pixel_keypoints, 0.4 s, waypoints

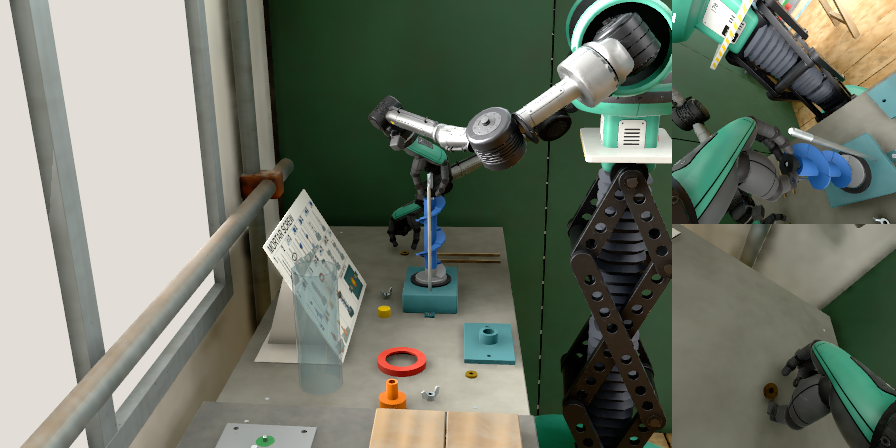R 196 56 2201, 5 95 32, -87 -12 47, 26, tips 15 18 124, 15 75 125, 6 43 74, -10 40 66, -21 39 59. L 224 -81 1818, 4 85 53, -100 4 1, 22, tips 16 -27 125, 24 -63 125, 6 -64 125, -10 -43 56, -22 -42 51. Base. Camera 795, -5 -95 -32

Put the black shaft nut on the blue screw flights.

R566468500574529500560526500t500500500i500500500m500500500r500500500l499500500 L589380502585447503600448497t500501500i500499500m500499500r499501500l501501500 B500500500
